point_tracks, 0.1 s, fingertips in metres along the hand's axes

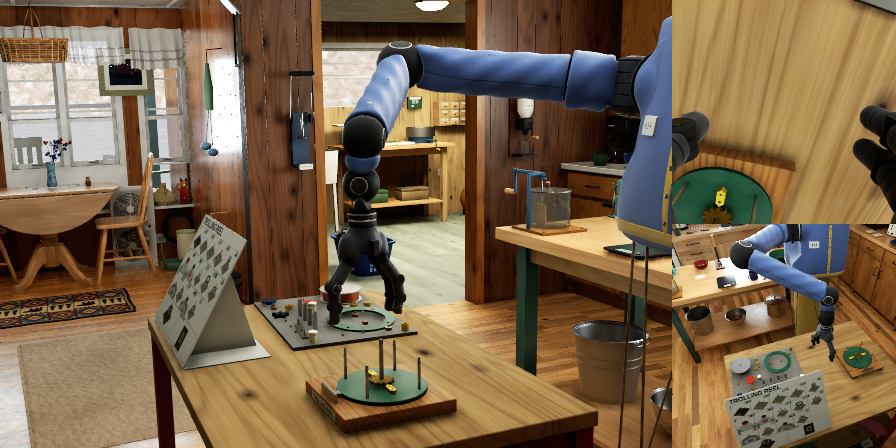R 61 178 1569, 4 99 16, 85 -11 51, 124, tips 0 -74 176, 15 72 178, -15 72 178. Base. Camera 1396, -3 -99 -17
0: (362.2, 251.9, 1.550)
1: (334.6, 314.1, 1.532)
2: (391.9, 302.4, 1.606)
3 thumb: (0.000, -0.074, 0.176)
4 index: (0.015, 0.072, 0.178)
5 middle: (-0.015, 0.072, 0.178)
base: (0.000, 0.000, 0.000)

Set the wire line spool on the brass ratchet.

0: (357.7, 248.5, 1.614)
1: (330.4, 308.0, 1.599)
2: (387.2, 297.0, 1.669)
3 thumb: (0.000, -0.075, 0.177)
4 index: (0.015, 0.073, 0.178)
5 middle: (-0.015, 0.073, 0.178)
base: (0.000, 0.000, -0.001)
